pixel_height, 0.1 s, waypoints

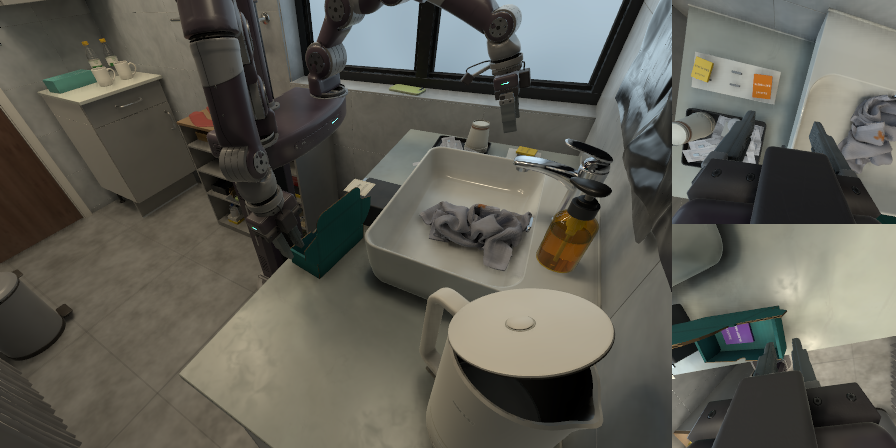R -131 471 490, 19 98 7, -61 18 -77, 24. L 425 351 789, 29 95 -15, -46 0 -89, 79. Base. Camera 559, -5 64 76, 100 7 0

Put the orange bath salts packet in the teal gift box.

R291246088500500500500 L521130168499496497500 B500501500
